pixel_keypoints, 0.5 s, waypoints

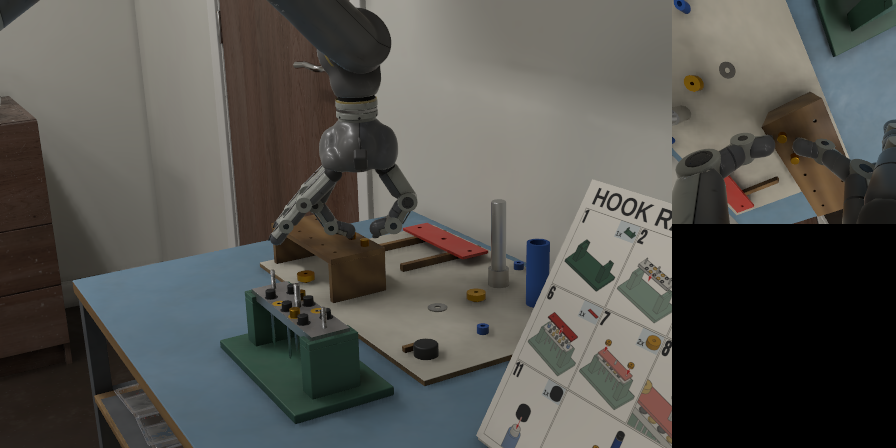R 40 16 1405, 5 95 31, -100 4 6, 20, tips 0 -23 158, 30 124 157, 0 21 160, -30 124 157. Base. Camera 540, -5 -95 -31

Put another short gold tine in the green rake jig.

R523413503538529504514529503t500502500i500500500m500499500r500500500 B500500500
